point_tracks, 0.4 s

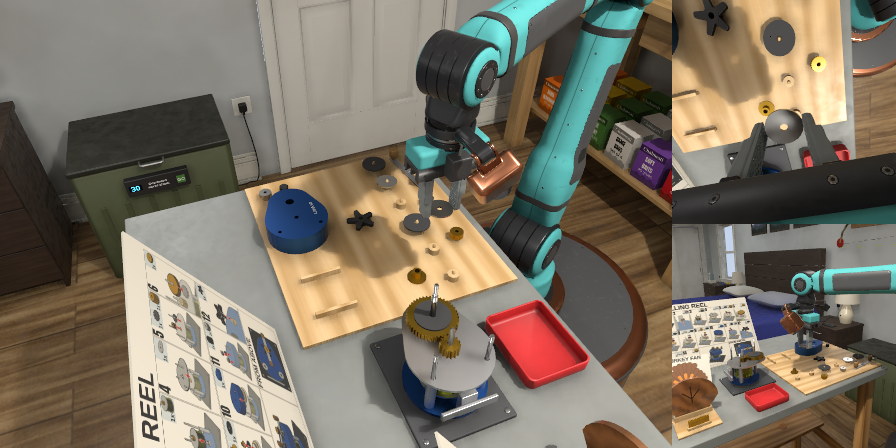R 163 -30 807, 4 75 66, 94 -25 23, 41. Camera 1510, -4 -75 -66
0: (447.2, 137.7, 0.728)
1: (421.5, 208.2, 0.800)
2: (456.3, 198.9, 0.814)

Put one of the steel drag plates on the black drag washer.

0: (446.4, 157.0, 0.614)
1: (420.5, 236.7, 0.687)
2: (455.8, 226.4, 0.699)
